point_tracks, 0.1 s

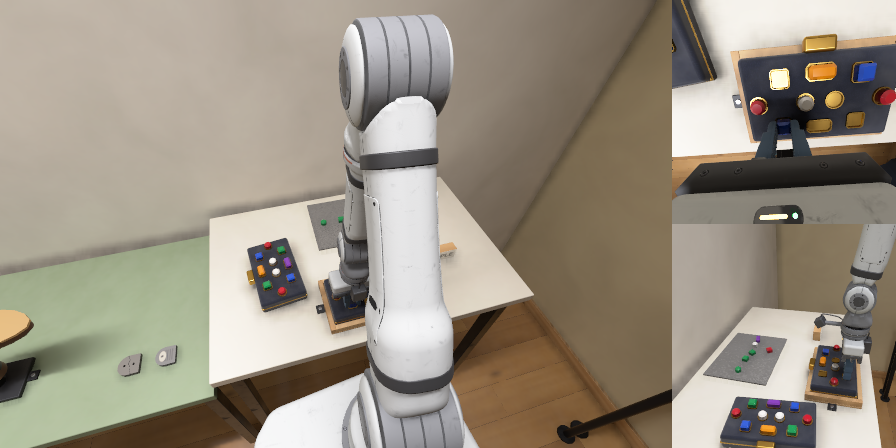R 41 194 795, 0 68 74, 96 -19 18, 18. Base. Camera 777, 0 -68 -73
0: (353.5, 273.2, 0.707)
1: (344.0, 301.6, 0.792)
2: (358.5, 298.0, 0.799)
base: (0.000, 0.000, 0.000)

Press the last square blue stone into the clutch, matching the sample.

0: (353.5, 272.7, 0.707)
1: (347.5, 300.3, 0.793)
2: (355.0, 298.4, 0.797)
